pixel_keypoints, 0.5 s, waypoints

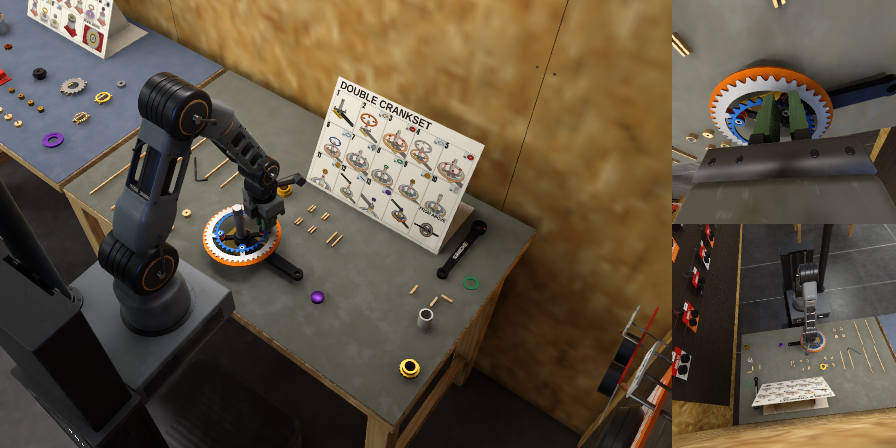R -172 -7 1549, 0 63 78, 67 58 -46, 15. Base. Camera 1273, 0 -63 -78

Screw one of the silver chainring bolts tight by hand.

R423444501423489499434496503 B500500500
